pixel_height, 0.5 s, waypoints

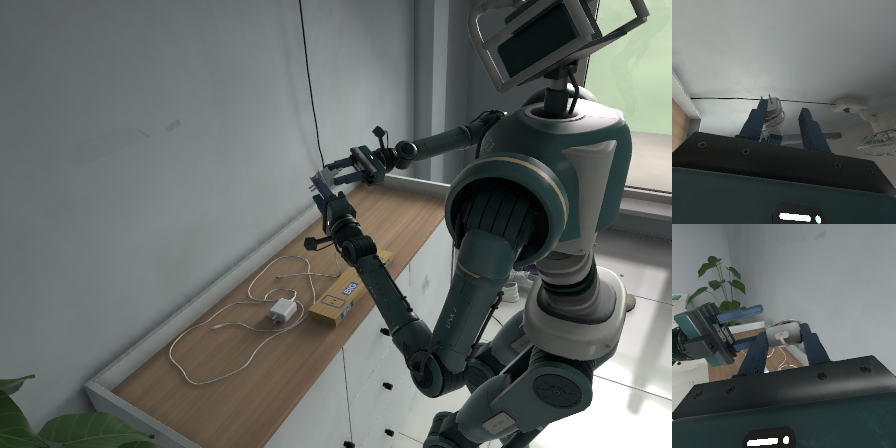R -45 500 1112, -90 0 -44, -42 -29 86, 45. L -84 512 1048, -43 -31 85, 13 -95 -29, 44. Base. Camera 809, -4 50 86, 100 8 0

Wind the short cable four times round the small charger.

R333173310500500500460
